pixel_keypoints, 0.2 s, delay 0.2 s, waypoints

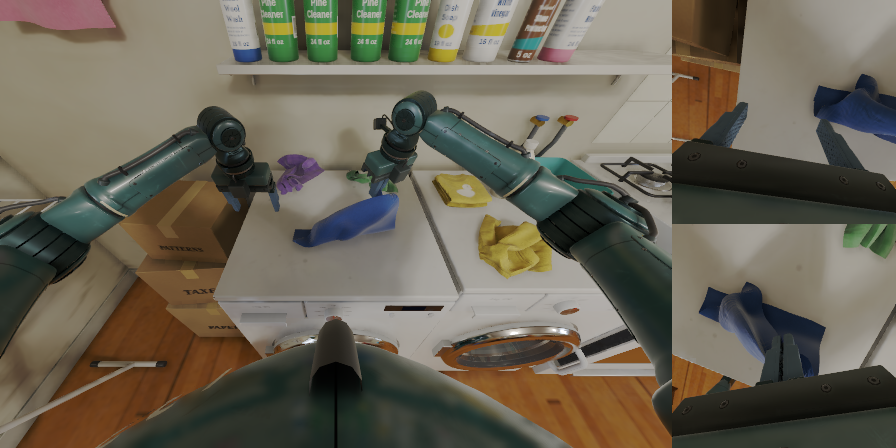R 99 -82 565, -18 53 83, 84 -36 42, 2. L -200 -46 563, 0 57 82, 100 1 -1, 90. Base. Head 0 45. Camera 1356, 0 -71 -71

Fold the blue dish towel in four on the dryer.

R568362364534421397537417395 L404416499442472501399471500 B500500500 E503500
